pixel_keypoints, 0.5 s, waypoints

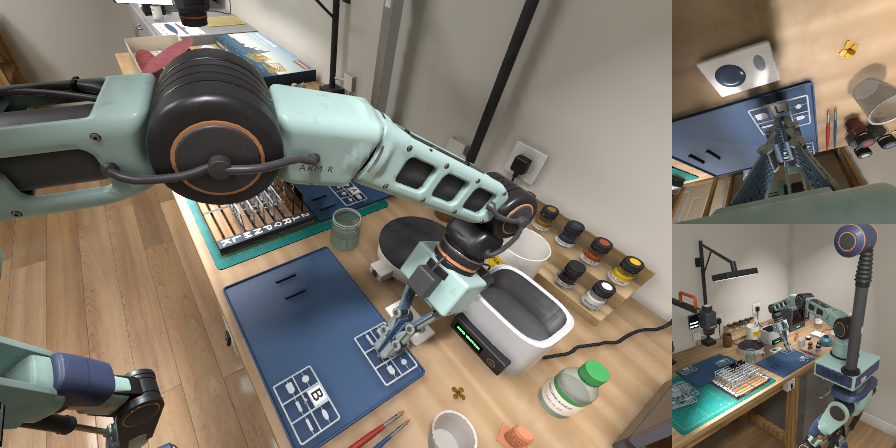R 86 197 547, -44 79 42, 51 61 -61, 3. Base. Camera 1338, 6 -73 -68

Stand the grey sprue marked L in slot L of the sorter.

R554557475519628498525640504
